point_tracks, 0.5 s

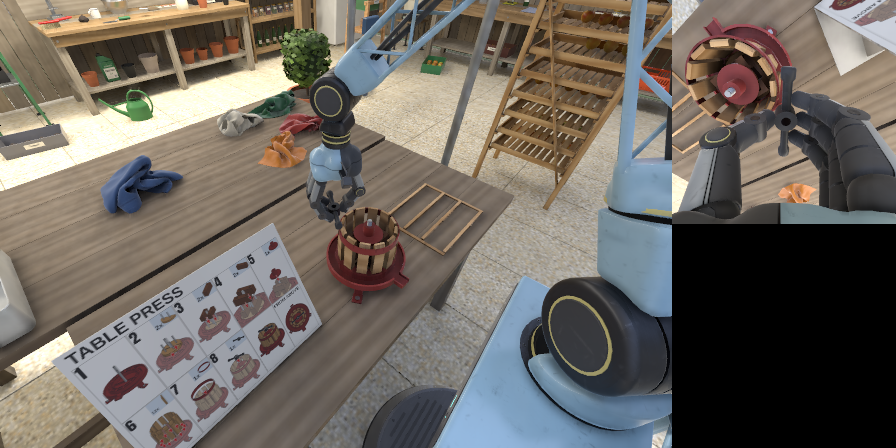R -3 -45 769, -2 71 70, -98 12 -15, 24, tips 0 -23 175, 30 17 177, 0 25 179, -30 17 177. Camera 744, 2 -72 -70
0: (334.6, 163.9, 0.686)
1: (342.4, 203.8, 0.773)
2: (325.0, 205.8, 0.766)
3: (0.000, -0.023, 0.175)
4: (0.030, 0.017, 0.177)
5: (0.000, 0.025, 0.179)
6: (-0.030, 0.017, 0.177)

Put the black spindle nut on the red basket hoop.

0: (375.1, 164.5, 0.684)
1: (375.8, 205.0, 0.769)
2: (364.3, 206.4, 0.765)
3: (0.000, -0.012, 0.171)
4: (0.030, 0.014, 0.176)
5: (0.000, 0.012, 0.175)
6: (-0.030, 0.015, 0.176)
